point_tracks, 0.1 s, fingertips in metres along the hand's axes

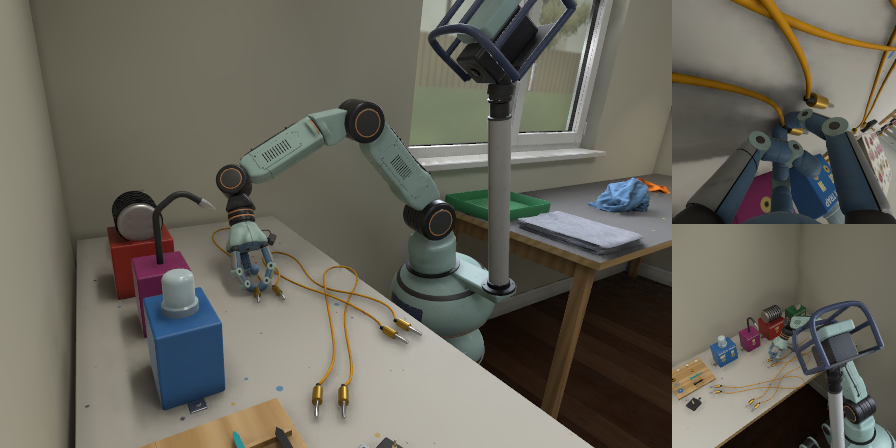R -180 143 915, 23 95 -20, 43 -29 -86, 15, tips 0 28 101, 11 2 143, -6 -2 139. Base. Camera 1243, 4 -95 -32
0: (244.1, 235.6, 0.940)
1: (252.3, 288.2, 0.930)
2: (256.4, 285.8, 0.900)
3 thumb: (0.000, 0.028, 0.101)
4 index: (0.011, 0.002, 0.143)
5 middle: (-0.006, -0.002, 0.139)
base: (0.000, 0.000, 0.000)

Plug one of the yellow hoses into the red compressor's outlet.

0: (243.9, 229.1, 0.936)
1: (251.8, 282.0, 0.927)
2: (255.9, 279.2, 0.895)
3 thumb: (0.000, 0.028, 0.102)
4 index: (-0.009, -0.003, 0.129)
5 middle: (0.011, -0.002, 0.129)
